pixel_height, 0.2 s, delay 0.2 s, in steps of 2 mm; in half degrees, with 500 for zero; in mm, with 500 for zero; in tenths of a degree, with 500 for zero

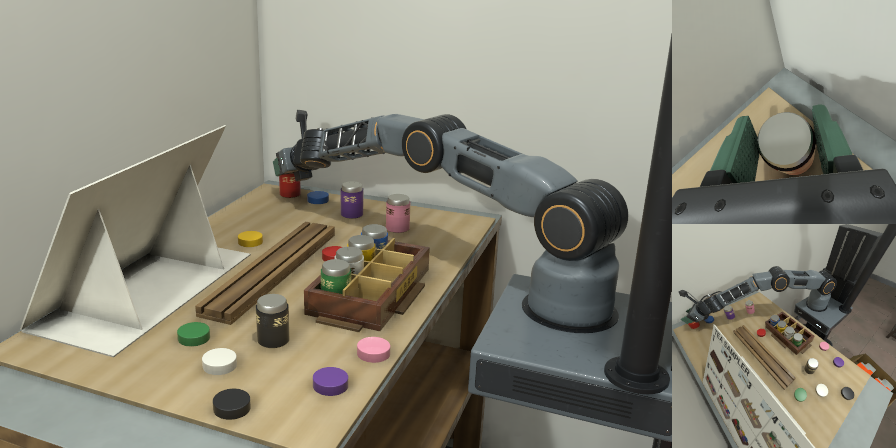R -115 562 1756, -38 46 80, 90 0 43, 51. Base. Camera 1444, 0 38 93, 100 0 0

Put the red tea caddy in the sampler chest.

R288163444500500500489 B500500500
